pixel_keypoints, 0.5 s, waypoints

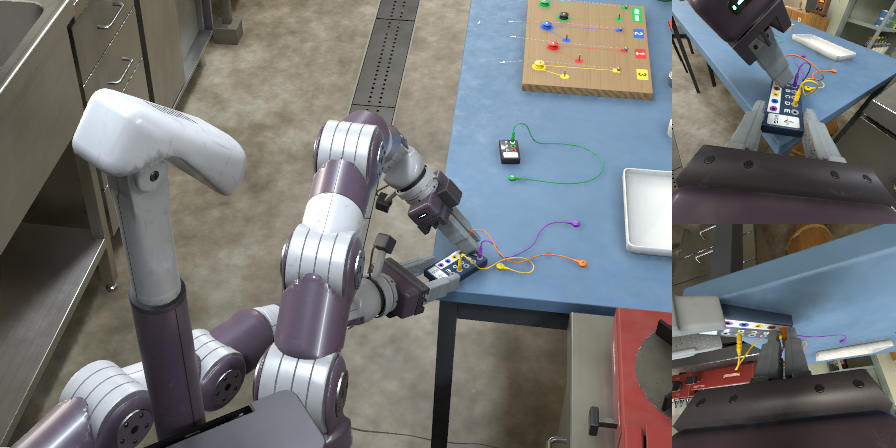R 222 29 1791, 65 68 34, 27 -62 73, 10. L 170 81 1757, 76 -21 61, 62 50 -60, 49. Camera 1216, -2 -76 -65

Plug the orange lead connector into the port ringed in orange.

R579427491 L548612506612604510587576506
